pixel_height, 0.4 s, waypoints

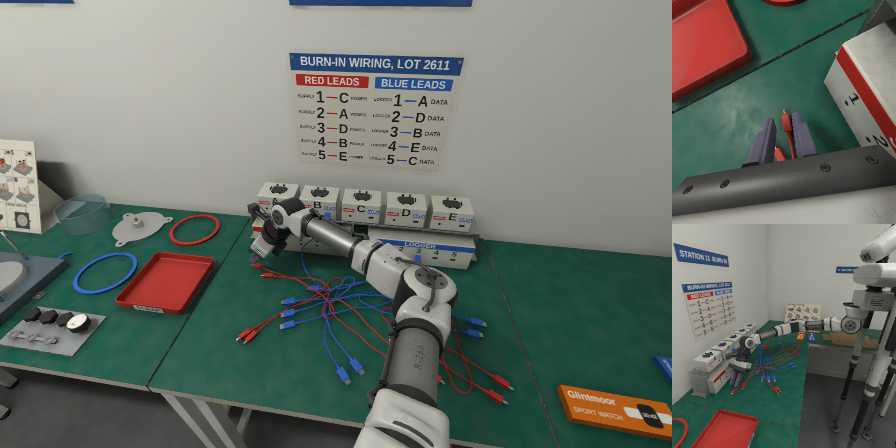R -225 605 609, -51 83 21, 39 1 92, 23. Base. Head 7 39. Camera 657, 0 63 78, 100 0 0

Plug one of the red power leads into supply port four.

R258264012501499500500 B500500500
